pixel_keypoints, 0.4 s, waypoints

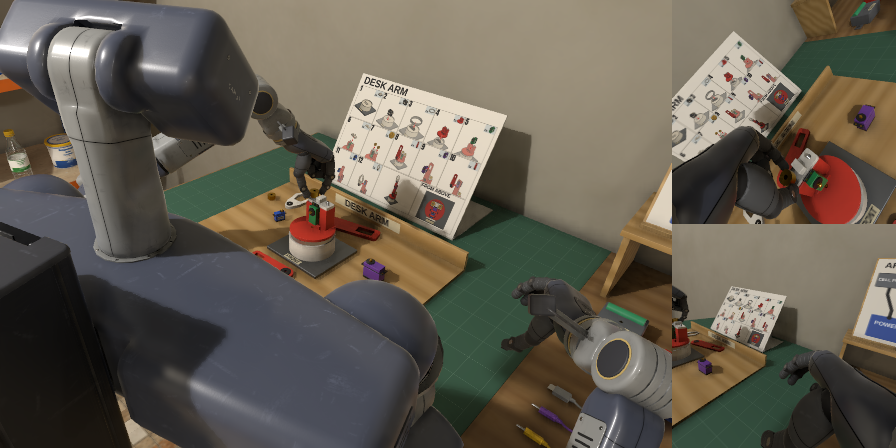R 264 139 730, -37 39 84, 45 -72 53, 68, tips 15 5 124, 24 89 125, 6 88 125, -10 40 66, -22 39 59. L -46 -70 1044, -6 84 54, -90 19 -38, 8, tips 16 -31 124, 15 -65 125, 7 -43 67, -10 -41 59, -22 -41 54. Base. Camera 657, 3 -84 -55

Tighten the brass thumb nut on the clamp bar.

R743608500671680498686603501t500500500i500500500m500500500r500500500l500500499 L479368500476451496478445503t498501500i499501500m500500507r500501507l501502506 B500500500
